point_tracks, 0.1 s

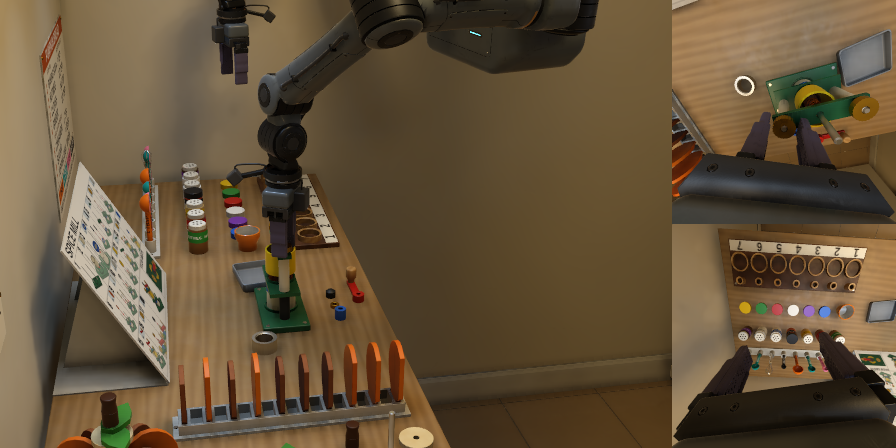R -240 -353 2123, -1 92 40, 41 37 -83, 94. L -97 40 1668, -1 92 40, 25 -39 89, 38. Base. Camera 868, 1 -92 -40
0: (231.2, 21.5, 2.075)
1: (225.4, 67.5, 2.170)
2: (241.0, 78.5, 2.075)
10: (281.8, 183.8, 1.620)
11: (287.2, 238.1, 1.694)
12: (277.7, 250.9, 1.642)
base: (0.000, 0.000, 0.000)

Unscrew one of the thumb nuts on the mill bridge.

0: (231.3, 21.5, 2.075)
1: (225.5, 67.5, 2.170)
2: (241.0, 78.5, 2.075)
10: (281.8, 183.7, 1.619)
11: (293.7, 239.5, 1.688)
12: (271.3, 249.3, 1.648)
